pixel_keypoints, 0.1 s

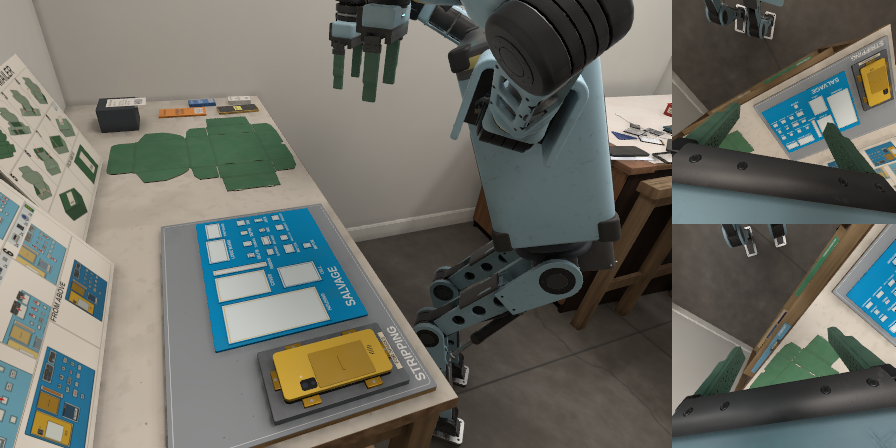R 26 -344 954, -5 83 56, -36 51 -78, 110. L 74 -234 683, -5 83 56, -36 51 -78, 110. Base. Camera 518, 5 -83 -56

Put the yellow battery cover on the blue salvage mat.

R514196501 L551171501 B497516477
